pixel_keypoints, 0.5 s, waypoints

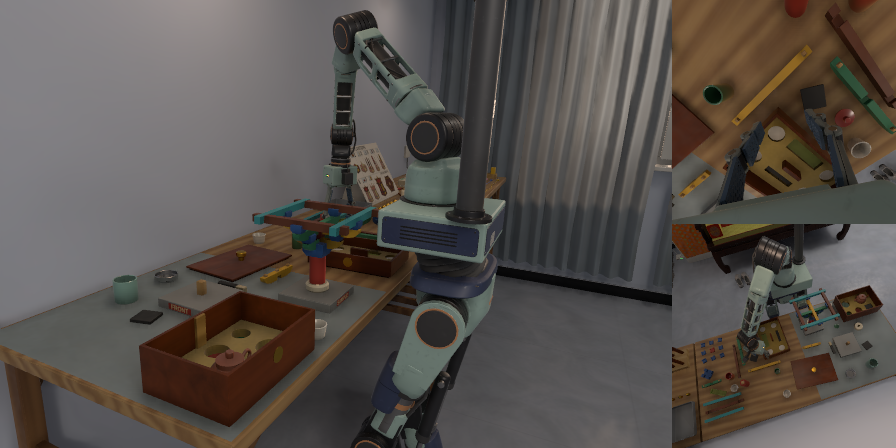R 8 -10 1532, -4 97 24, 83 -11 55, 72. Base. Camera 1273, 3 -97 -25

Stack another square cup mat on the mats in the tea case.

R518451533505505534527500532 B500500500
